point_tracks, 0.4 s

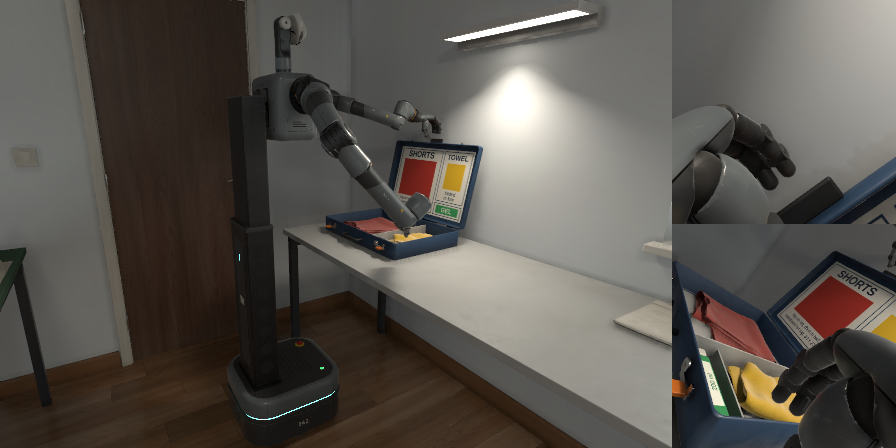R 268 18 1497, 3 76 65, 8 -65 76, 39, tips 17 19 123, 26 75 125, 6 75 124, -15 75 121. L 485 -446 1942, 43 78 44, -76 58 -29, 44, tips 17 -16 123, 26 -77 125, 6 -77 125, -15 -77 121. Base. Camera 561, 0 -97 -26
0: (407.8, 203.0, 1.419)
1: (405.4, 233.0, 1.474)
2: (404.5, 222.7, 1.519)
3: (0.017, 0.019, 0.123)
4: (0.026, 0.075, 0.125)
5: (0.006, 0.075, 0.124)
6: (-0.015, 0.075, 0.121)
10: (424.5, 111.3, 1.889)
11: (428.0, 136.7, 1.932)
12: (436.9, 130.0, 1.951)
13: (0.017, -0.016, 0.123)
14: (0.026, -0.077, 0.125)
15: (0.006, -0.077, 0.125)
16: (-0.015, -0.077, 0.121)
base: (0.000, 0.000, 0.000)

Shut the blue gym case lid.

5: (0.006, 0.074, 0.125)
6: (-0.016, 0.076, 0.121)
10: (425.6, 112.6, 1.891)
11: (428.9, 137.9, 1.935)
12: (437.7, 131.3, 1.954)
